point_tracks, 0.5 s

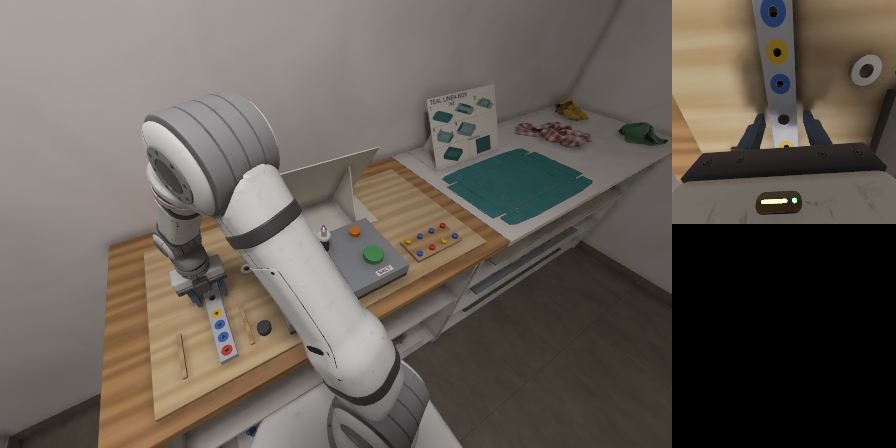R -326 190 710, -1 72 69, 86 -34 37, 54. Base. Camera 660, 0 -73 -69
0: (194.8, 267.5, 0.627)
1: (195.9, 301.7, 0.696)
2: (225.1, 289.2, 0.723)
base: (0.000, 0.000, 0.000)

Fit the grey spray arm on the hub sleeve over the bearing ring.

0: (196.0, 269.6, 0.632)
1: (202.7, 300.9, 0.706)
2: (220.6, 293.2, 0.723)
